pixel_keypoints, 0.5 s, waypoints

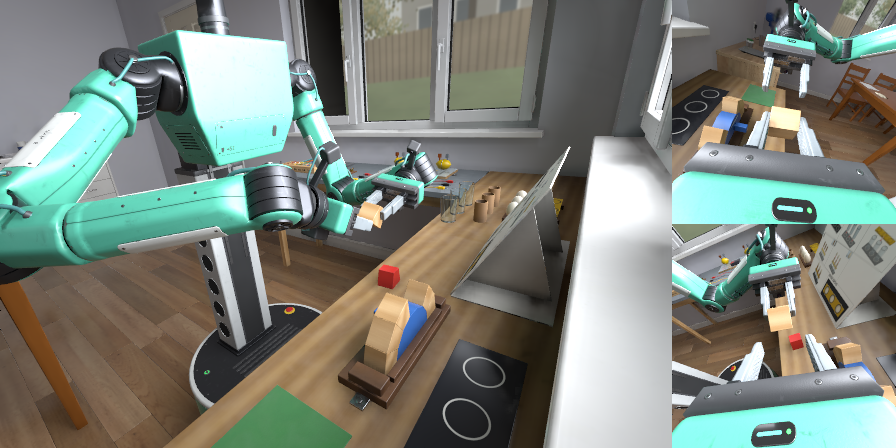R 28 -8 602, 54 13 83, 78 28 -55, 62. L 82 -29 675, -61 51 -61, -78 -28 56, 39. Base. Camera 430, -8 -93 -37

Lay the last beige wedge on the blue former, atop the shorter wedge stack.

R472482511495481508530499509 L560445487528477467535481498 B500500500
